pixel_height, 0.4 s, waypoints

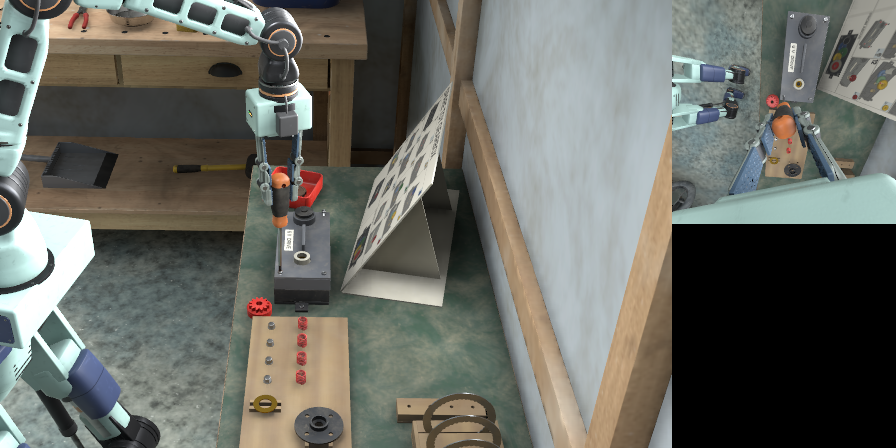R -75 807 1300, 0 100 0, 93 0 37, 32. Base. Camera 1051, 1 56 83, 100 -3 0

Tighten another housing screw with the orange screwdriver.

R279190241500611500491 B500500500
